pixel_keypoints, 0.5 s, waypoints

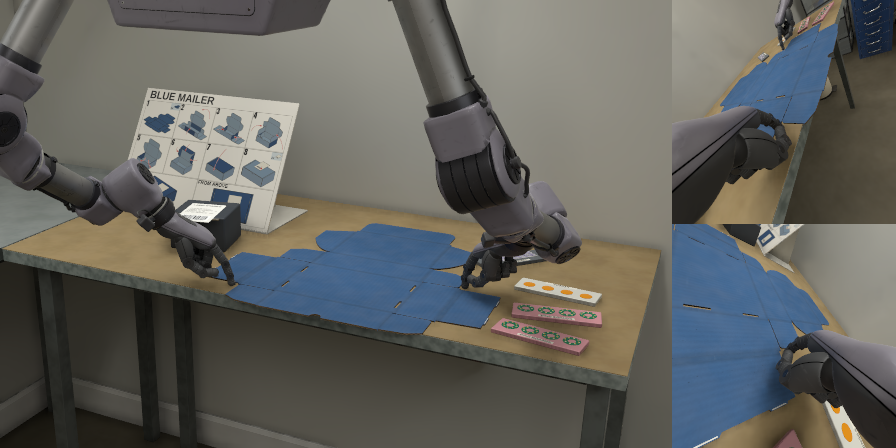R 273 130 1524, -1 95 32, -35 -30 89, 0, tips 33 78 94, 26 110 121, 5 40 64, -11 37 58, -27 36 55. L -258 109 1566, -1 95 32, -94 10 -33, 0, tips 32 -78 95, 26 -110 122, 5 -41 64, -11 -37 59, -27 -36 55. Base. Camera 1415, 1 -95 -32

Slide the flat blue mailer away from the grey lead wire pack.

R654517501652613501647607501t500500500i500500500m500500500r500500500l500500500 L358501502355592501366590501t501500500i500500500m500500500r500501501l500500500 B500500500
